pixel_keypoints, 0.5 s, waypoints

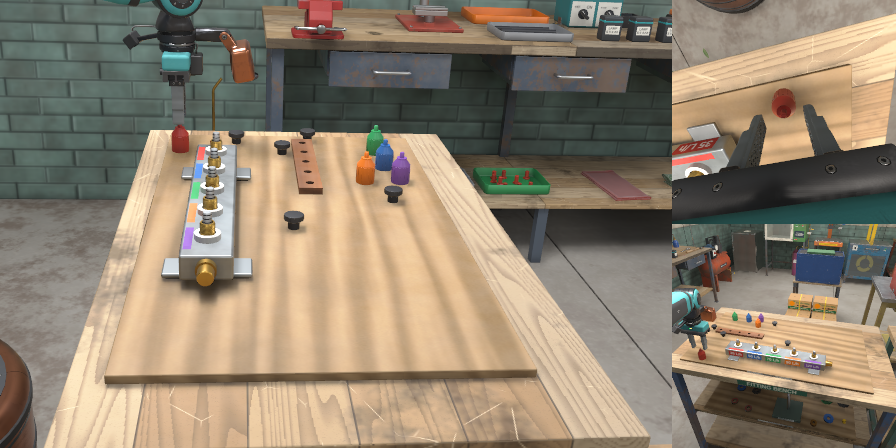R -293 -206 1556, -4 92 40, -10 -40 91, 45. Camera 525, 5 -92 -40

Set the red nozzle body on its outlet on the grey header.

R343283514
